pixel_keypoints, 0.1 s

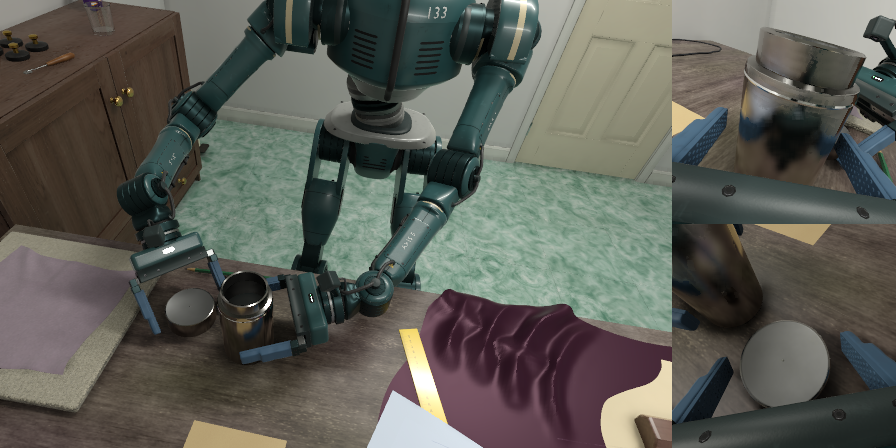R -245 145 696, 37 93 5, -80 34 -50, 110. L -141 152 642, -97 18 -16, -24 -66 71, 110. Camera 613, 9 -75 -66

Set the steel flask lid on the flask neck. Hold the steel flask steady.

R328529501391603501316653501 L482621501404596500411701500
